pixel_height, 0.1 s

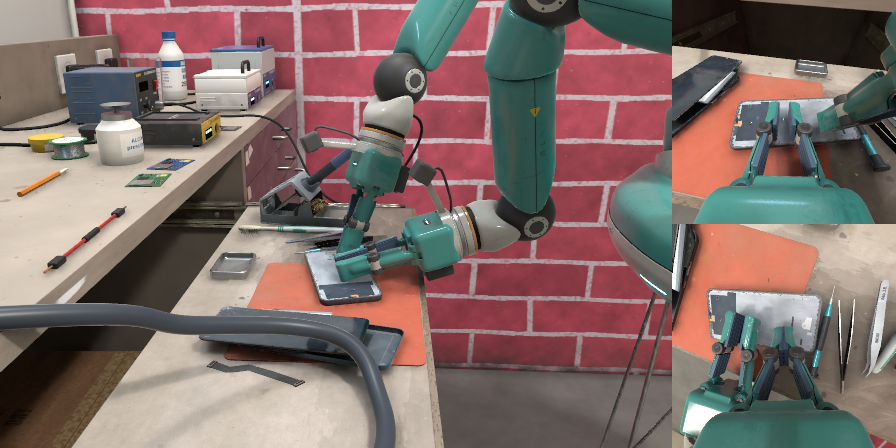R 13 303 777, -31 92 -25, -28 17 95, 0. L 11 306 720, -96 27 -7, -7 0 100, 12. Camera 330, 0 33 94, 100 1 0

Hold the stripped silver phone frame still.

R348248024500500500501 L347267021500500499494
